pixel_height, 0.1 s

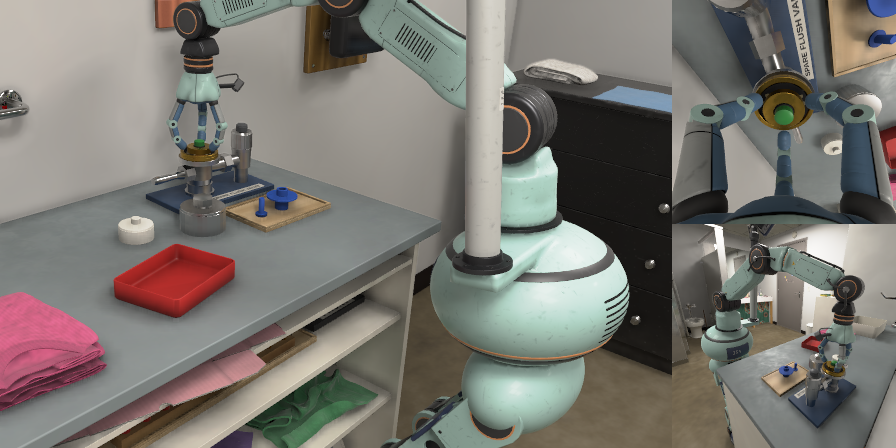R -260 476 1523, 0 100 -1, 3 -1 -100, 56, tips 0 -36 147, 31 18 147, -31 18 146. Base. Camera 607, 3 39 92, 100 -7 0

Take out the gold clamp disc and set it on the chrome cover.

R198141130500500500501t500500500i500500500m500500500 B500500500
